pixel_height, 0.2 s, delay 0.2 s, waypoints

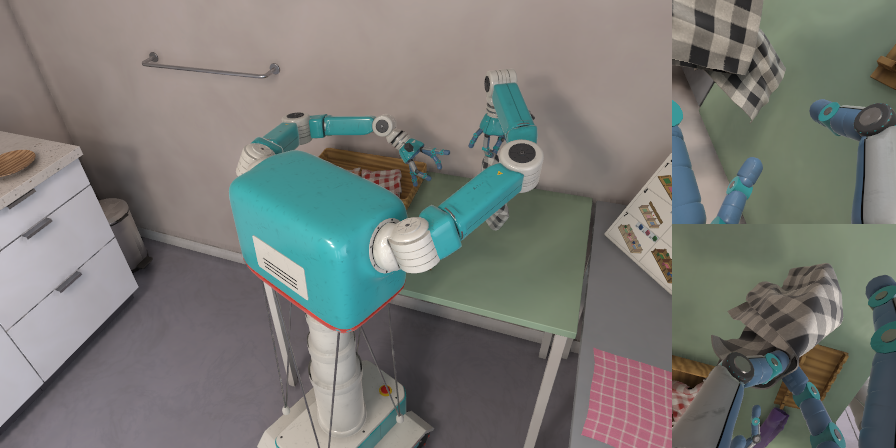R 380 799 1270, 1 100 0, -77 0 -64, 0, tips 0 -4 122, 76 0 122, 0 6 121, -75 0 122. L 228 908 1363, 67 58 -46, -59 5 -80, 53, tips 0 33 123, 97 0 108, 0 -33 123, -97 0 108. Base. Camera 1095, -6 62 78, 100 9 0

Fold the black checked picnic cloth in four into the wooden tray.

R491152299500495500500t500517488i499500500m500480486r500500500 L433170190497497500501t500500500i500500500m500500500r500500500
